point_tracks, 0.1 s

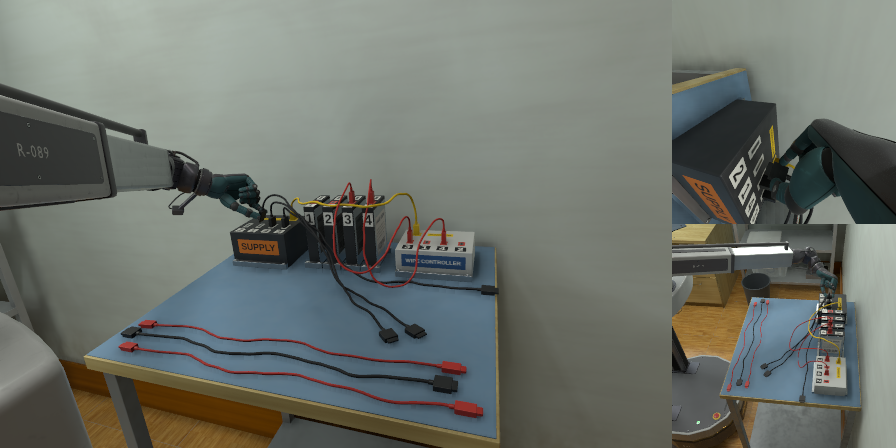R -191 -28 989, 80 60 -6, 34 -37 87, 3, tips 14 31 122, 15 65 123, 7 33 70, -8 29 64, -18 31 56. Base. Camera 386, -9 -95 -31
0: (220.1, 182.7, 0.996)
1: (255.4, 213.3, 0.979)
2: (260.2, 210.1, 0.999)
3: (0.014, 0.031, 0.122)
4: (0.015, 0.065, 0.123)
5: (0.007, 0.033, 0.070)
6: (-0.008, 0.029, 0.064)
7: (-0.018, 0.031, 0.056)
base: (0.000, 0.000, 0.000)

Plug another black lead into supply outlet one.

0: (218.4, 184.4, 0.999)
1: (254.2, 214.2, 0.982)
2: (258.2, 211.6, 1.000)
3: (0.015, 0.042, 0.119)
4: (0.016, 0.057, 0.122)
6: (-0.008, 0.029, 0.063)
7: (-0.017, 0.031, 0.057)
